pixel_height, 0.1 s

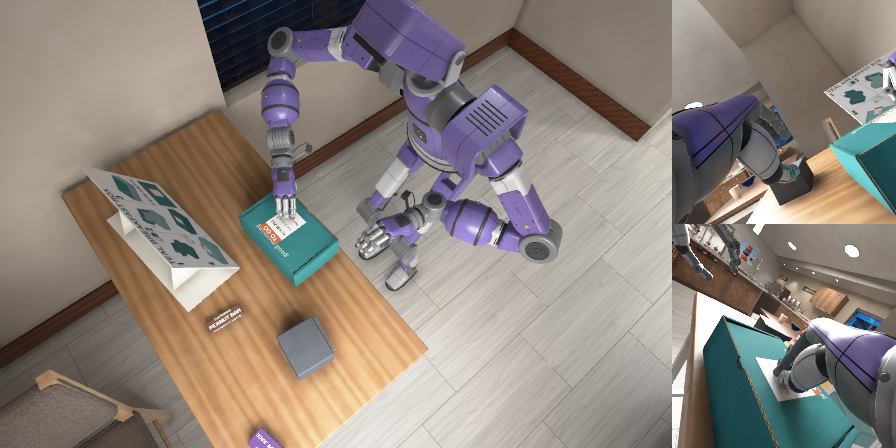R -111 1192 650, 4 86 -50, 8 -50 -86, 0, tips 13 47 122, 22 50 125, 3 52 126, -12 51 122. L 101 1139 525, -68 58 -45, 48 82 32, 40, tips 15 -19 124, 21 -74 125, 4 -74 125, -12 -75 121. Base. Camera 1291, 2 89 46, 100 -2 0

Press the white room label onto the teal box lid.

R290214094501500500500t504511496i499492497m501494497r500501500 L364245152t500500500i500500500m500500500r500500500 B500500500
